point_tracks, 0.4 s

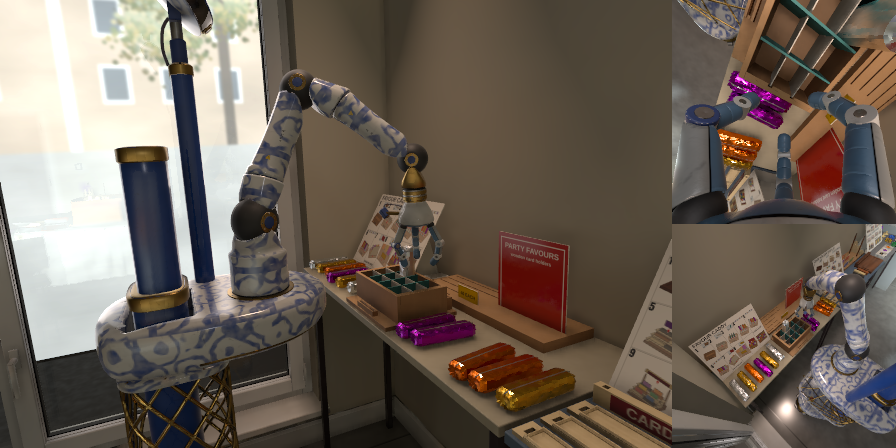R 209 87 1023, 9 97 20, 91 -17 37, 63, tips 0 -40 147, 34 20 147, -34 20 147. Base. Camera 449, -5 -98 -18
0: (414.5, 210.9, 0.998)
1: (403.1, 260.4, 1.007)
2: (430.5, 253.9, 1.038)
3: (0.000, -0.040, 0.147)
4: (0.034, 0.020, 0.147)
5: (-0.034, 0.020, 0.147)
base: (0.000, 0.000, 0.000)

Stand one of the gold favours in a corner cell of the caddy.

0: (431.9, 228.4, 0.906)
1: (419.1, 282.7, 0.913)
2: (448.1, 275.2, 0.945)
4: (0.033, 0.020, 0.147)
